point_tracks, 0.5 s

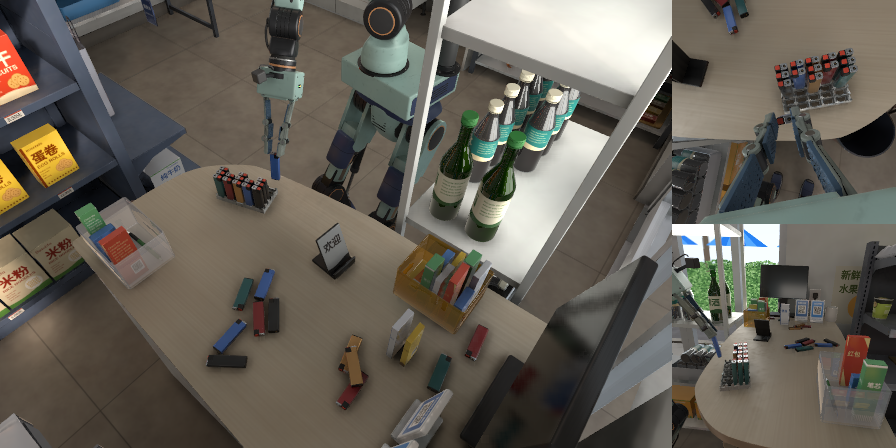R -152 -193 1106, -14 92 37, -95 -23 20, 20. Base. Camera 866, 0 -63 -77
0: (278.4, 95.7, 1.062)
1: (281.3, 146.9, 1.102)
2: (266.2, 143.7, 1.110)
base: (0.000, 0.000, 0.000)

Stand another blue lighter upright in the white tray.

0: (259.7, 109.8, 1.054)
1: (259.4, 160.6, 1.092)
2: (248.3, 157.6, 1.099)
